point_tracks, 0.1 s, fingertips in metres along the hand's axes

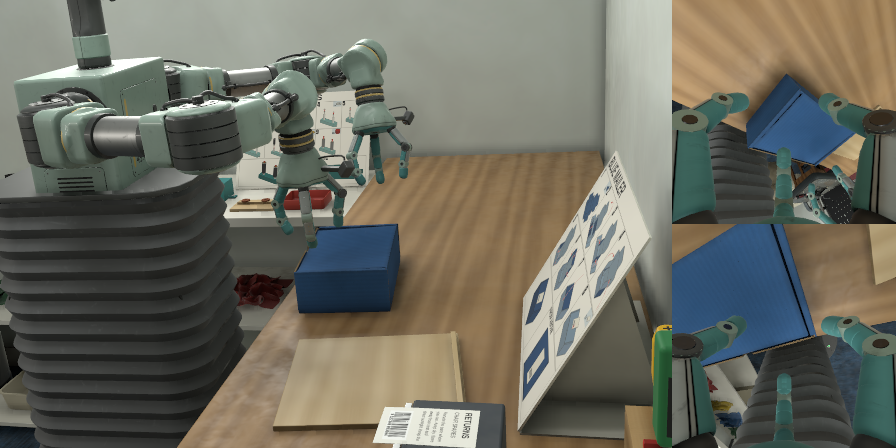R -41 9 1414, 16 92 37, -85 31 -42, 86, tips 0 -51 147, 44 25 146, -44 26 146. L 94 -100 1641, 15 99 0, 86 -13 -50, 81, tips 0 48 147, 42 -24 147, -42 -24 147. Base. Camera 583, -9 -95 -30
0: (300.1, 164.1, 1.369)
1: (337.1, 218.6, 1.436)
2: (285.5, 237.5, 1.391)
3 thumb: (0.000, -0.051, 0.147)
4 index: (0.044, 0.025, 0.146)
5 middle: (-0.044, 0.026, 0.146)
10: (371.8, 117.0, 1.640)
11: (402.3, 170.7, 1.616)
12: (359.1, 178.4, 1.666)
13 thumb: (0.000, 0.048, 0.147)
14 index: (0.042, -0.024, 0.147)
15 middle: (-0.042, -0.024, 0.147)
base: (0.000, 0.000, 0.000)

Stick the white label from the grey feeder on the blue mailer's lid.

0: (301.6, 164.2, 1.371)
1: (338.4, 218.8, 1.437)
2: (286.8, 237.6, 1.393)
5 middle: (-0.045, 0.026, 0.146)
10: (373.0, 117.5, 1.642)
11: (403.6, 171.2, 1.617)
12: (360.0, 178.8, 1.668)
13 thumb: (0.000, 0.049, 0.147)
14 index: (0.043, -0.024, 0.147)
base: (-0.011, -0.013, 0.006)
